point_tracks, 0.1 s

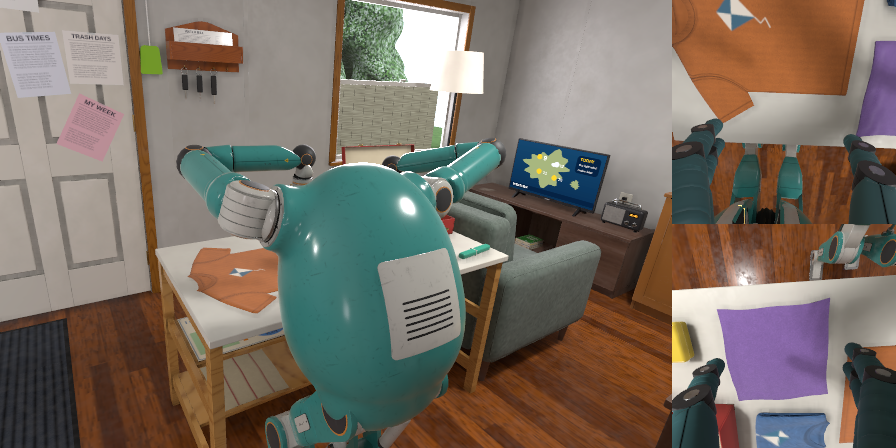R 171 32 1473, -6 94 34, -84 14 -52, 126, tips 0 -75 146, 12 74 147, -12 74 147. L -108 28 1306, -6 94 34, 84 -14 52, 126, tips 0 75 145, 12 -74 147, -12 -74 147. Base. Camera 684, 6 -94 -34
0: (388.1, 199.1, 1.432)
1: (400.7, 229.3, 1.511)
2: (367.6, 235.6, 1.435)
3: (0.000, -0.075, 0.146)
4: (0.012, 0.074, 0.147)
5: (-0.012, 0.074, 0.147)
10: (301.1, 194.4, 1.265)
11: (320.4, 228.6, 1.344)
12: (278.1, 235.7, 1.268)
13: (0.000, 0.075, 0.145)
14: (0.012, -0.074, 0.147)
15: (-0.012, -0.074, 0.147)
base: (0.000, 0.000, 0.000)

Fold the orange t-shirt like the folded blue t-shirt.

0: (388.1, 199.0, 1.430)
1: (400.7, 229.2, 1.509)
2: (367.6, 235.5, 1.433)
10: (301.0, 194.4, 1.263)
11: (320.3, 228.6, 1.342)
12: (277.9, 235.7, 1.266)
base: (0.026, -0.019, 0.015)
